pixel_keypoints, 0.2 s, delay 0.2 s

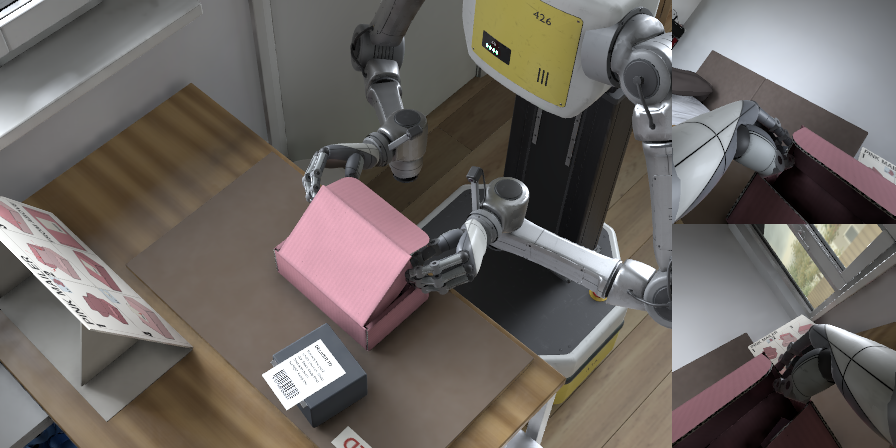R -19 -42 1821, -29 86 -43, -91 -38 -15, 8, tips 17 41 134, 26 69 137, 7 61 137, -12 58 130. L 129 76 1734, -94 34 -3, -21 -51 83, 10, tips 17 -41 134, 26 -72 138, 7 -62 137, -11 -58 130. Base. Camera 1591, -4 -57 -82

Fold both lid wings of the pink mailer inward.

R510361502503451503482439502t499492500i499505499m500507499r500509501 L654519497585546500591566495t499507500i499497499m500491499r500492501 B500500500
